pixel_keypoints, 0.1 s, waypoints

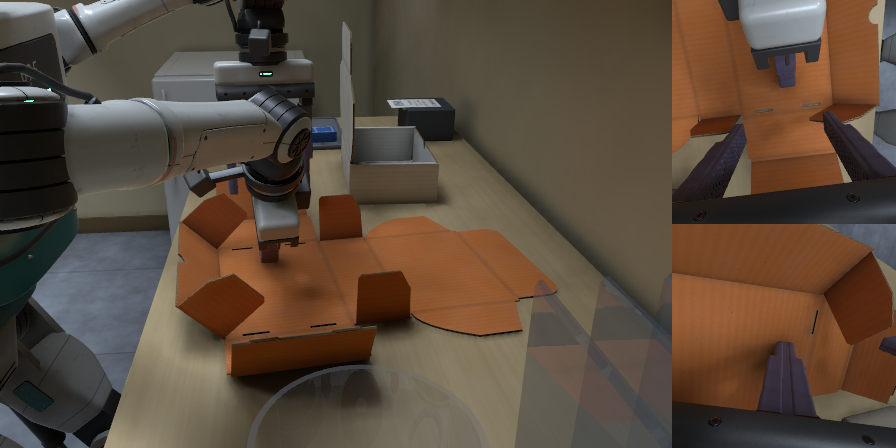R -93 40 839, -12 55 83, -19 -83 52, 0. L -95 -60 856, 1 94 33, -97 9 -21, 90. Base. Camera 401, 0 -91 -41

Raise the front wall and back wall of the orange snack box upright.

R434480506432562504430544504 L461302508414435505512423512 B501500500
